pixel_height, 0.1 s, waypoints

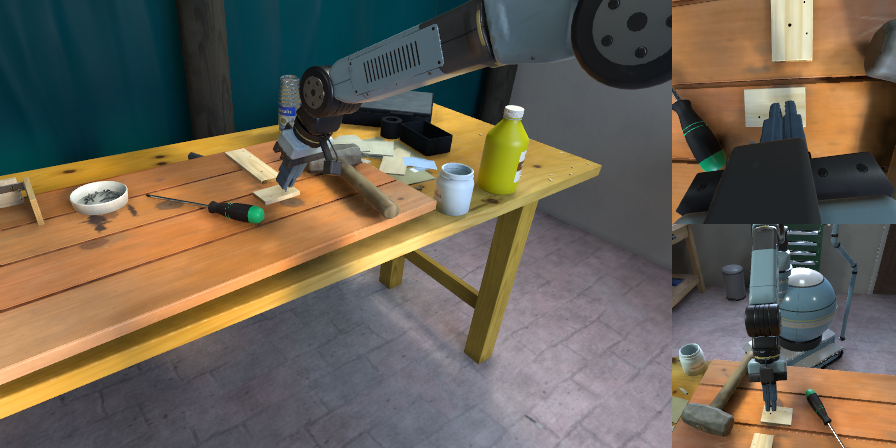R -84 401 820, -38 87 29, 70 7 71, 5. Camera 437, 2 52 85, 100 -4 0

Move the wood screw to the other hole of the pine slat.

R286177038496500512495
